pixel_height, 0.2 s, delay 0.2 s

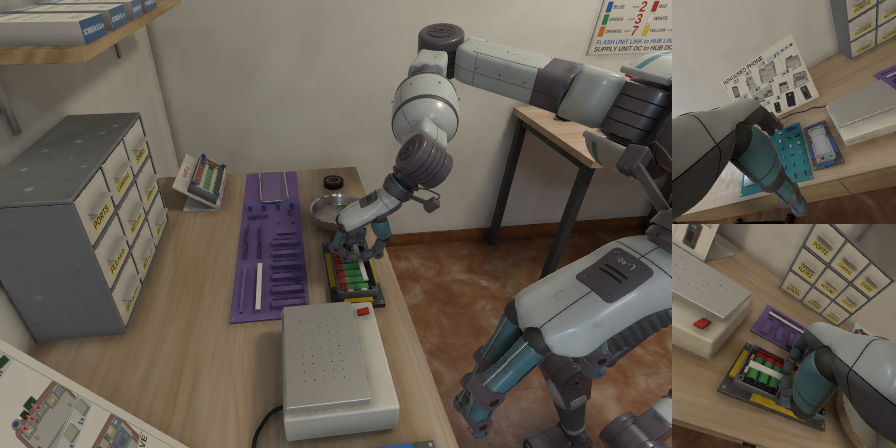R 50 564 699, -2 100 0, -100 -2 -3, 0, tips 24 45 133, 28 70 135, 9 55 81. L 193 351 244, 0 100 0, 95 0 31, 119, tips 22 14 152, 30 -130 154, 6 -130 154. Base. Camera 621, 0 56 83, 100 0 0

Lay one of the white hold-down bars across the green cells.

R358261048501501496500t501503498i501496498m500500501 L535383271 B500500500
